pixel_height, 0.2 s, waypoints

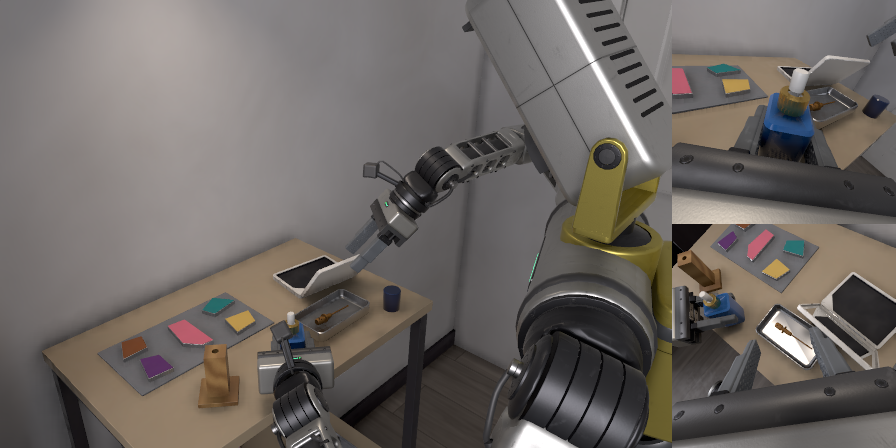R 38 490 899, -65 75 -7, -9 1 100, 60. L -71 585 778, -13 17 98, 99 0 13, 40. Base. Camera 627, 0 43 90, 100 0 0

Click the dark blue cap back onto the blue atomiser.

R371256127498475510500 L290339042500500500490 B500500500
